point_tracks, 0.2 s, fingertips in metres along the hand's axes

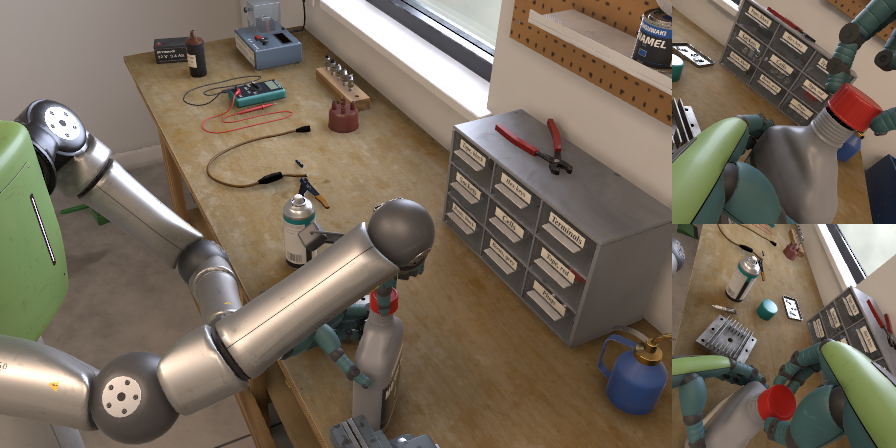R 68 99 927, 1 79 61, 9 -61 79, 31, tips 15 23 124, 23 69 125, 5 69 125, -10 43 55, -22 42 50. L 61 191 994, 87 49 -5, -37 56 -74, 96, tips 16 13 122, 21 -113 119, 4 -111 123, -13 -109 121, -28 -106 101. Camera 887, -1 -80 -60
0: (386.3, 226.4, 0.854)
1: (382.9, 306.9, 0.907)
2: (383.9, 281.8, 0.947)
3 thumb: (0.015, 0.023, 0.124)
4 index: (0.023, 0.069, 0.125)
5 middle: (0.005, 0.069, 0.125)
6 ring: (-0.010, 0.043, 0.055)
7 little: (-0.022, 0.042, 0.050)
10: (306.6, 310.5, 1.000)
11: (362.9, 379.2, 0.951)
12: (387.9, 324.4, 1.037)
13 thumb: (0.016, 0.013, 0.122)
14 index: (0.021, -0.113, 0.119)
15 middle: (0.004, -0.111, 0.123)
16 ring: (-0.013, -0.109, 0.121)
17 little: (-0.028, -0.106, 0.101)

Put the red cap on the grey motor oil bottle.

0: (385.2, 231.9, 0.859)
1: (382.1, 307.8, 0.919)
2: (382.8, 289.9, 0.947)
3 thumb: (0.017, 0.053, 0.114)
4 index: (0.022, 0.053, 0.120)
5 middle: (0.006, 0.055, 0.120)
6 ring: (-0.011, 0.042, 0.056)
10: (307.2, 310.8, 1.002)
11: (363.6, 379.0, 0.953)
12: (388.1, 325.1, 1.038)
13 thumb: (0.010, -0.008, 0.125)
14 index: (0.019, -0.105, 0.121)
15 middle: (0.006, -0.098, 0.125)
16 ring: (-0.011, -0.099, 0.124)
17 little: (-0.028, -0.107, 0.101)
